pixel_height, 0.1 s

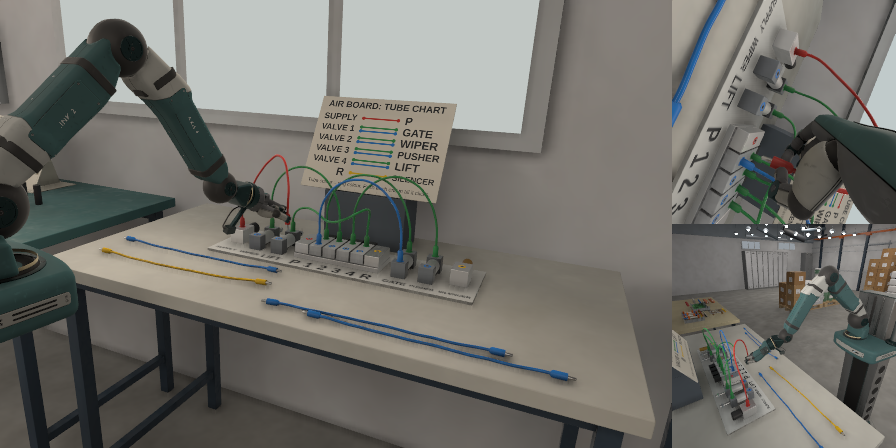R -101 373 1264, 88 45 16, -21 5 98, 1, tips 17 35 106, 19 57 107, 7 45 63. Base. Camera 502, 1 29 96, 100 -4 0

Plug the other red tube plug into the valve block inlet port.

R301220112509500497499t503518490i503484490m500500500
